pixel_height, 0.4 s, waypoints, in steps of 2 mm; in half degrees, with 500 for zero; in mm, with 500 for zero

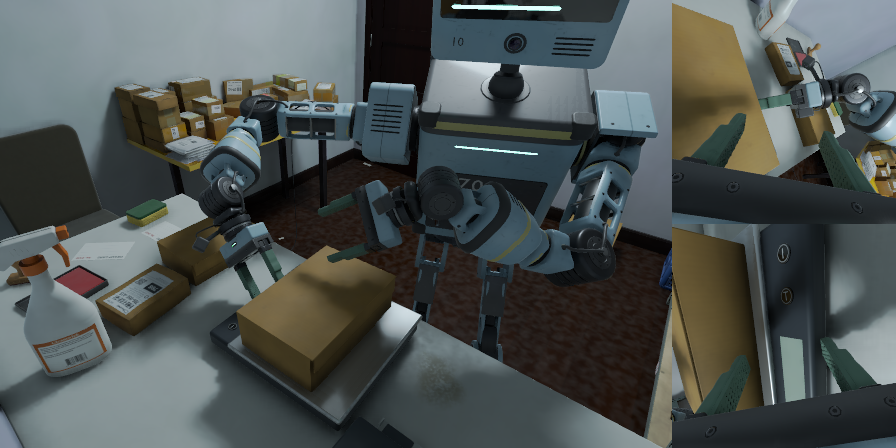R -141 537 626, 47 70 -54, -66 69 31, 80. L -12 403 619, -88 47 12, -20 -57 80, 82. Camera 1494, 0 53 85, 100 0 0

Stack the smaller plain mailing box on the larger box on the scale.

R273288480497498496498 L330233545500500500500
